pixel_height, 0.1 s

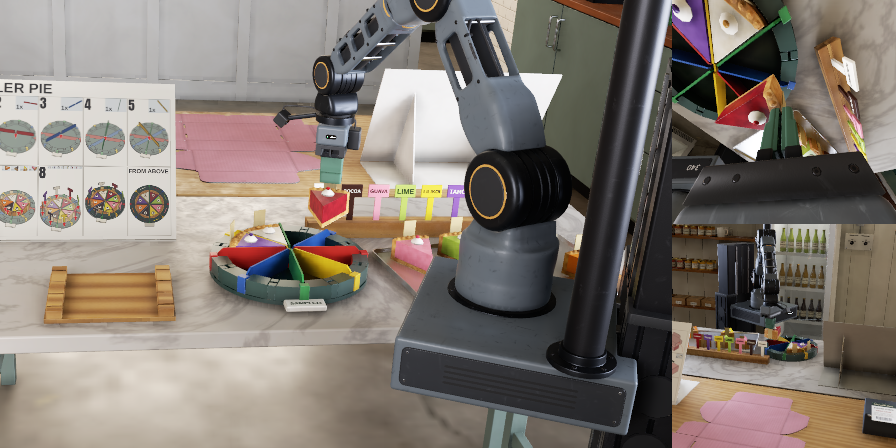R 34 567 1725, 1 100 0, 12 0 99, 1. Base. Camera 721, 3 36 93, 100 -8 0

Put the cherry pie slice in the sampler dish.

R309184132501505501499
